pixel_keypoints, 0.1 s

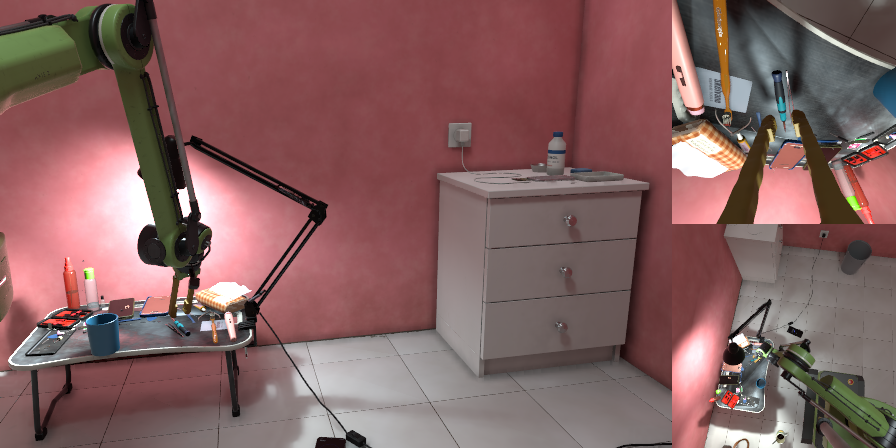R -428 235 1467, -27 81 52, -76 16 -63, 23. Camera 859, -2 -97 -23

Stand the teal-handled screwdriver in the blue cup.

R350578501352625501337631501
